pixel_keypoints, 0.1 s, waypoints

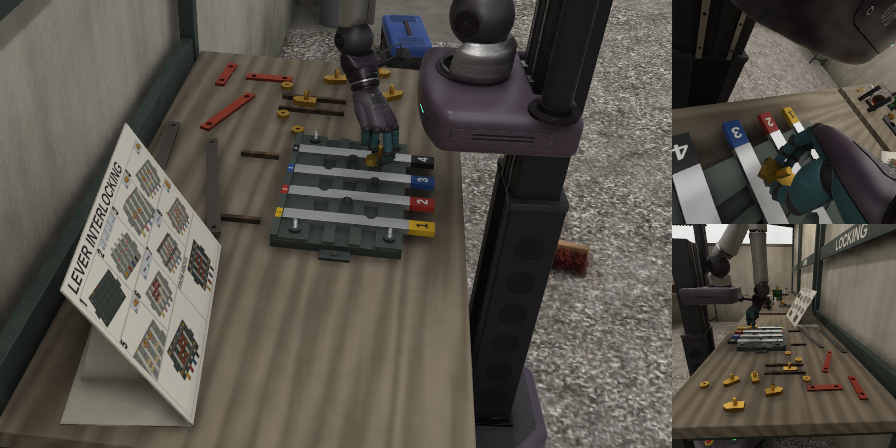R 90 -143 1628, -5 80 60, 45 56 -70, 20, tips 15 29 124, 23 64 125, 6 64 125, -10 43 56, -22 41 51. Base. Camera 951, 5 -80 -60

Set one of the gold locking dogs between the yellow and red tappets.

R544344462532420458544427470t503527490i498486496m500488495r500500500l500500500
